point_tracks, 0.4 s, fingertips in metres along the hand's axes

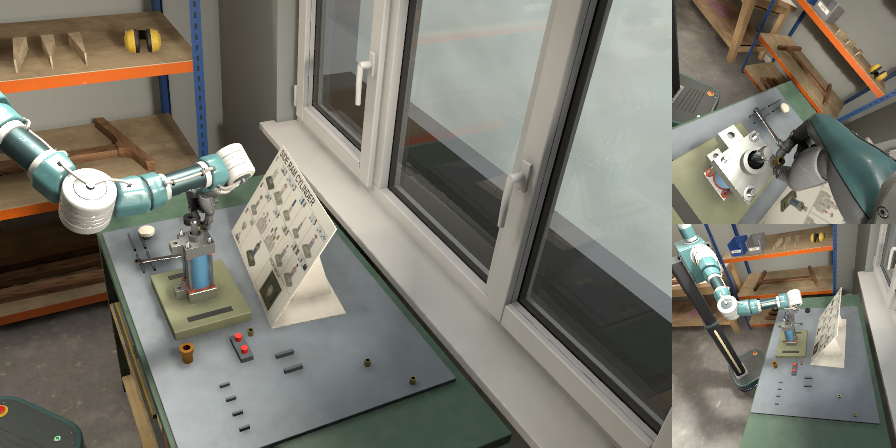R -317 -3 1612, -6 83 56, -74 -41 54, 1, tips 12 34 125, 18 56 126, 7 45 70, -10 41 63, -21 40 56. Base. Camera 1920, 6 -83 -56
0: (198.9, 177.7, 1.545)
1: (204.4, 223.4, 1.606)
2: (198.7, 219.7, 1.617)
3 thumb: (0.012, 0.034, 0.125)
4 index: (0.018, 0.056, 0.126)
5 middle: (0.007, 0.045, 0.070)
6 ring: (-0.010, 0.041, 0.063)
7 little: (-0.021, 0.040, 0.056)
base: (0.000, 0.000, 0.000)

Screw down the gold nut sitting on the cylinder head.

0: (198.9, 177.7, 1.545)
1: (205.3, 224.0, 1.604)
2: (197.9, 219.1, 1.619)
3 thumb: (0.016, 0.029, 0.125)
4 index: (0.015, 0.061, 0.125)
6 ring: (-0.010, 0.041, 0.062)
